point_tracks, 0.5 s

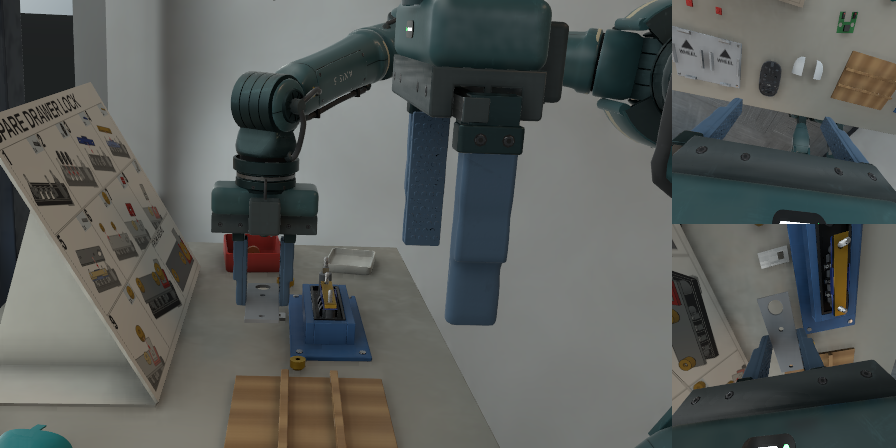R -81 76 866, -5 97 24, 100 3 9, 35. L 53 15 387, -5 97 25, -7 -25 97, 110. Base. Camera 360, 5 -97 -25
0: (264.7, 185.2, 0.837)
1: (236.6, 291.4, 0.863)
2: (286.9, 292.5, 0.868)
10: (464.0, 0.2, 0.357)
11: (419.9, 220.3, 0.450)
12: (473.8, 298.5, 0.324)
base: (0.000, 0.000, 0.000)

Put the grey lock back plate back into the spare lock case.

0: (318.7, 147.1, 0.885)
1: (293.2, 249.0, 0.912)
2: (335.7, 250.0, 0.916)
10: (464.6, -1.5, 0.357)
11: (420.2, 218.8, 0.450)
12: (474.1, 296.4, 0.324)
